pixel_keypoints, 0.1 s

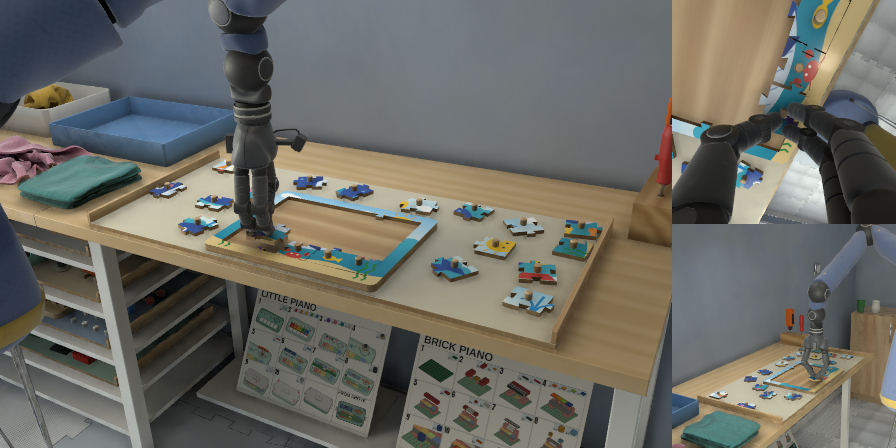R -126 -6 1194, 4 90 43, -20 43 -88, 2, tips 0 -14 176, 15 13 178, -15 8 177. Camera 570, -4 -90 -43

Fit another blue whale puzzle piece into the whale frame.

R421396502429492500426498504t500503499i500496499m500500500
